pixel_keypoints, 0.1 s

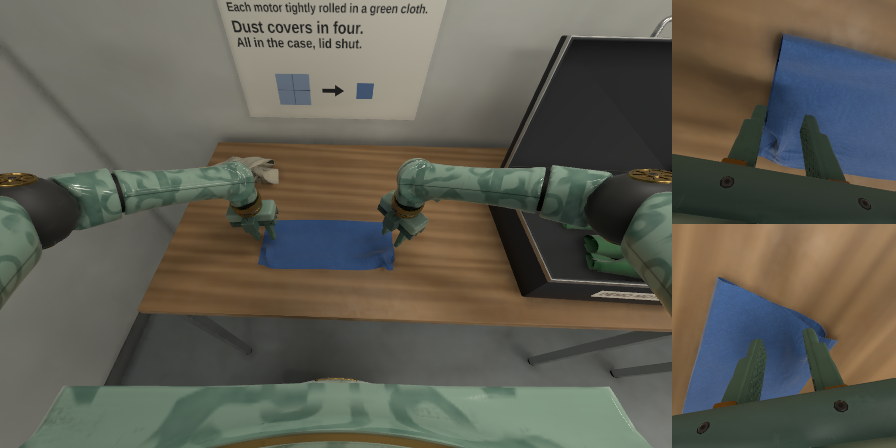R 148 32 671, -6 57 82, 60 68 -43, 36. L -197 31 702, 8 59 81, 100 -4 -6, 34. Base. Head 0 54. Camera 627, 0 -58 -81

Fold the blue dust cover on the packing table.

R567476509546508505563527511 B500500500
